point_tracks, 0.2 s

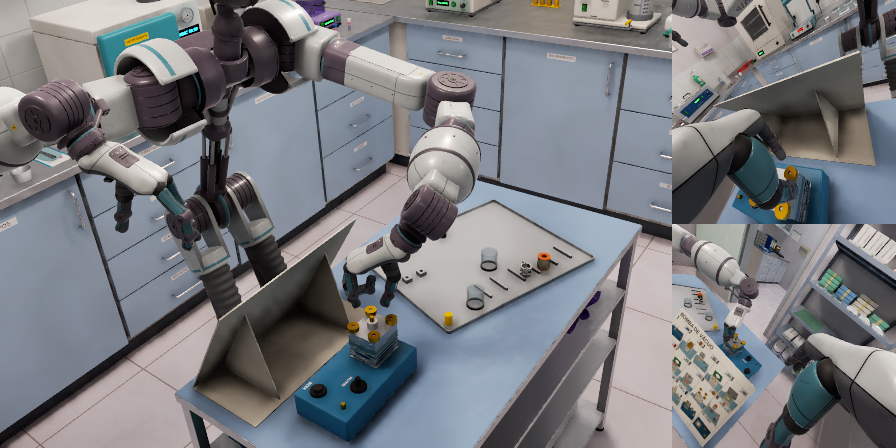R -309 9 1189, 9 84 54, 93 13 -36, 119, tips 21 -14 152, 30 130 154, 6 130 155. L 71 158 1441, 5 85 53, 100 -3 -5, 23, tips 23 -28 153, 22 -88 154, 9 -55 84. Base. Camera 1075, -8 -84 -53
0: (137.9, 166.7, 1.124)
1: (121.6, 223.1, 1.213)
2: (189.1, 234.0, 1.164)
3: (0.021, -0.014, 0.152)
4: (0.030, 0.130, 0.154)
5: (0.006, 0.130, 0.155)
10: (367.7, 251.3, 1.378)
11: (379.6, 298.8, 1.440)
12: (358.8, 299.2, 1.442)
13: (0.023, -0.028, 0.153)
14: (0.022, -0.088, 0.154)
15: (0.009, -0.055, 0.084)
base: (0.000, 0.000, 0.000)

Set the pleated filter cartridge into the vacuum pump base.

0: (138.0, 166.5, 1.125)
1: (121.7, 222.8, 1.214)
2: (189.2, 233.8, 1.164)
10: (380.8, 238.6, 1.384)
11: (392.5, 285.6, 1.448)
12: (370.9, 287.3, 1.447)
13: (0.021, -0.027, 0.153)
14: (0.022, -0.089, 0.154)
15: (0.009, -0.055, 0.091)
